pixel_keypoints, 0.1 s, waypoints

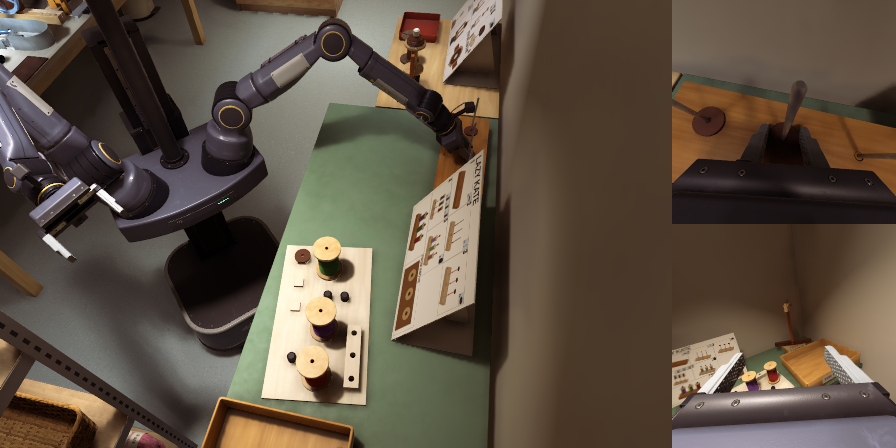R -456 16 877, 78 52 -35, -62 70 -36, 110. L 405 -220 1414, 67 48 56, -10 81 -58, 42. Camera 1089, -6 -59 -81

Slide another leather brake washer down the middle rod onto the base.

R224464500287476500232548500 L610357501631401503630382500
